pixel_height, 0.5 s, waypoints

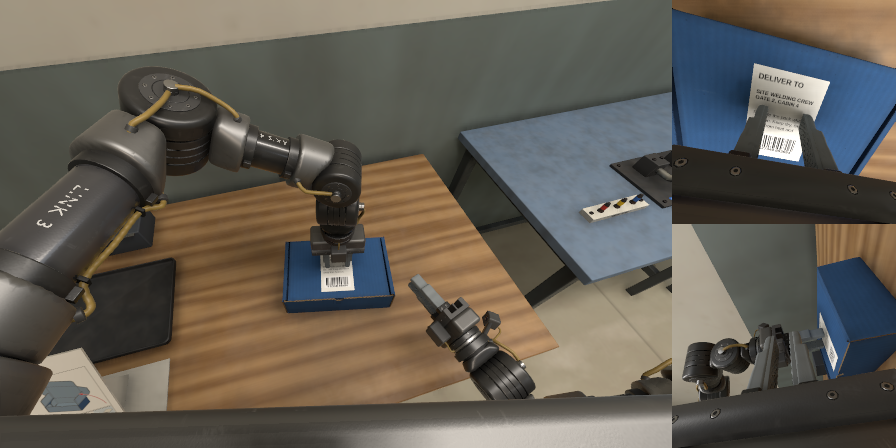R 164 543 250, -54 0 84, 0 100 0, 14. L 3 601 334, 0 100 1, 100 0 6, 36. Base. Head -2 53. Camera 695, 0 80 60, 100 0 0

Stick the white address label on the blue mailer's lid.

R416283151500500500500 L337268094500500500500 B500500500 E498500
